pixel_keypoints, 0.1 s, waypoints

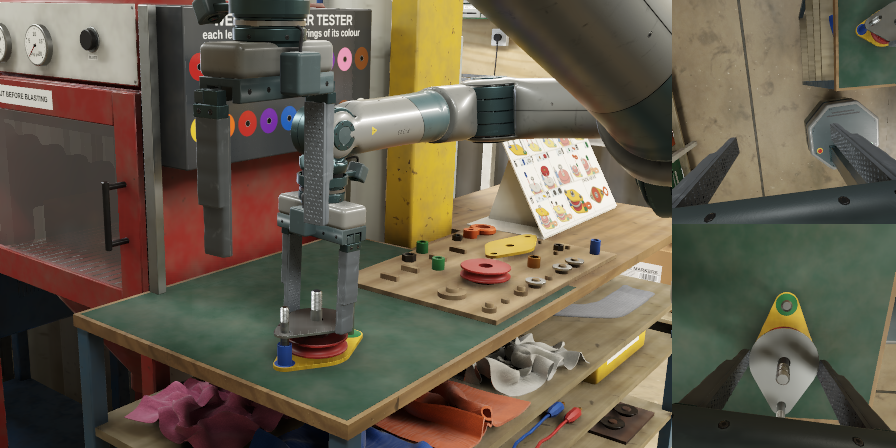R -27 127 1171, -4 97 24, 71 20 -68, 95. L -60 2 762, -1 97 25, 58 -19 79, 128. Base. Camera 474, 2 -97 -25

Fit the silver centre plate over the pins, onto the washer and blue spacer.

R483520502451623505512660499 L434306500482479500379526500 B500500500
